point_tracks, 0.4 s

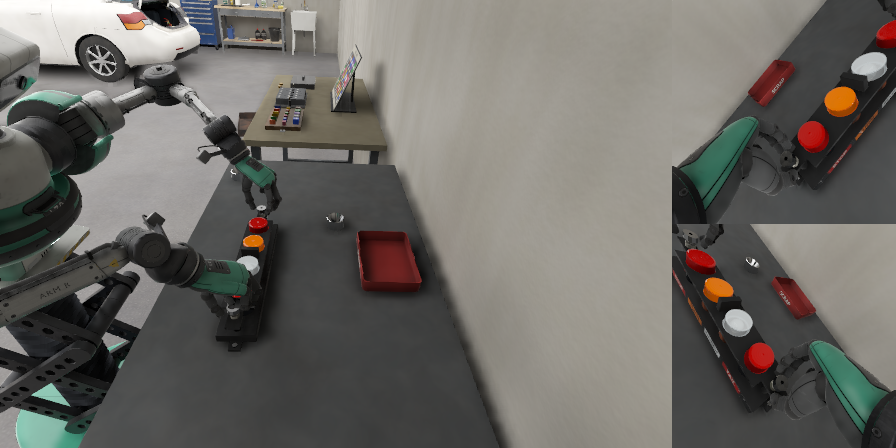R -196 156 640, -5 81 58, 87 -25 42, 32, tips 15 24 124, 24 70 126, 6 70 125, -10 40 63, -21 39 57. L -204 -46 918, -6 80 59, -95 -22 21, 32, tips 15 -23 125, 23 -70 126, 6 -70 125, -10 -40 63, -22 -40 56. Base. Camera 596, 5 -81 -58
0: (222.3, 257.5, 0.570)
1: (217.6, 309.9, 0.629)
2: (244.9, 300.3, 0.651)
3: (0.015, 0.024, 0.124)
4: (0.024, 0.070, 0.126)
5: (0.006, 0.070, 0.125)
6: (-0.010, 0.040, 0.063)
7: (-0.021, 0.039, 0.057)
10: (256.4, 166.4, 0.847)
11: (251.4, 204.2, 0.923)
12: (268.7, 208.2, 0.912)
13: (0.015, -0.023, 0.125)
14: (0.023, -0.070, 0.126)
15: (0.006, -0.070, 0.125)
16: (-0.010, -0.040, 0.063)
17: (-0.022, -0.040, 0.056)
base: (0.000, 0.000, 0.000)

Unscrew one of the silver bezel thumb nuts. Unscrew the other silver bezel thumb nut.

0: (222.9, 257.4, 0.570)
1: (219.6, 302.0, 0.644)
2: (245.0, 307.8, 0.636)
3: (0.015, 0.023, 0.124)
6: (-0.010, 0.040, 0.065)
7: (-0.021, 0.039, 0.060)
10: (257.3, 166.4, 0.848)
11: (257.4, 201.7, 0.936)
12: (264.1, 211.0, 0.901)
14: (0.023, -0.069, 0.126)
16: (-0.010, -0.040, 0.066)
17: (-0.022, -0.040, 0.058)
